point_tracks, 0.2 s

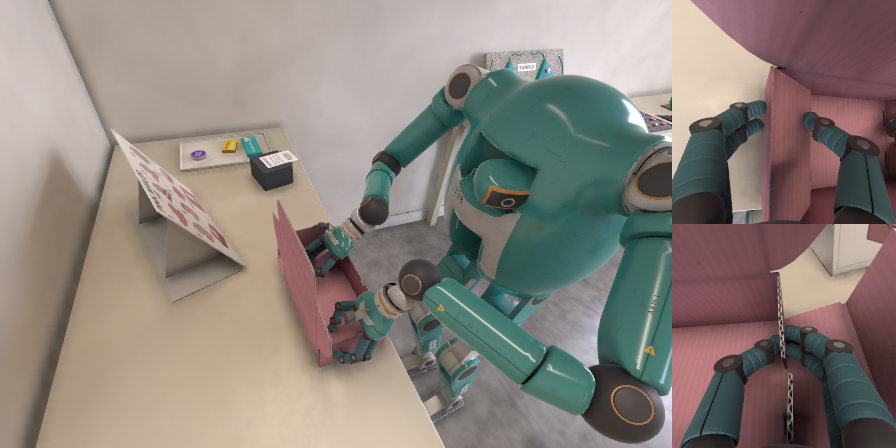R -81 121 875, -74 65 15, -39 -60 70, 0, tips 0 -7 145, 12 7 146, -12 8 146. L 5 240 706, -59 62 52, -36 -78 52, 41, tips 0 29 145, 12 -27 146, -12 -31 146. Base. Camera 699, 4 -75 -66
0: (338.4, 239.9, 0.857)
1: (304.7, 272.8, 0.868)
2: (302.2, 267.4, 0.882)
3: (0.000, -0.007, 0.145)
4: (0.012, 0.007, 0.146)
5: (-0.012, 0.008, 0.146)
10: (375.2, 311.2, 0.644)
11: (332.1, 325.6, 0.722)
12: (342.8, 353.8, 0.691)
13: (0.000, 0.029, 0.145)
14: (0.012, -0.027, 0.146)
15: (-0.012, -0.031, 0.146)
base: (0.000, 0.000, 0.000)

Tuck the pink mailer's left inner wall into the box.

0: (338.1, 242.3, 0.864)
1: (304.1, 274.5, 0.874)
2: (301.7, 269.1, 0.888)
3: (0.000, 0.006, 0.138)
4: (0.012, -0.006, 0.140)
5: (-0.012, -0.002, 0.142)
10: (375.4, 309.4, 0.662)
11: (332.4, 330.8, 0.727)
12: (342.2, 354.9, 0.694)
13: (0.000, 0.026, 0.144)
14: (0.012, -0.023, 0.146)
15: (-0.012, -0.027, 0.146)
